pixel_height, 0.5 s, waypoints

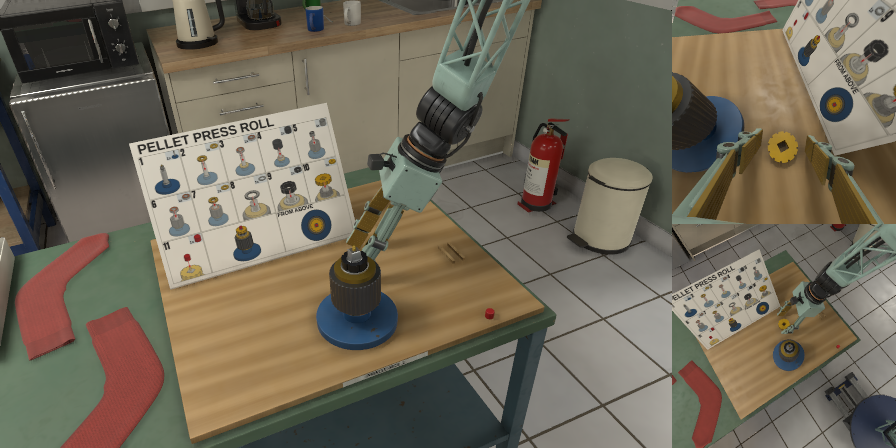R 12 668 859, -49 87 -1, -2 0 100, 84. Camera 719, -3 57 82, 100 5 0

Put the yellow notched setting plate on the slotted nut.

R358252047500501501448
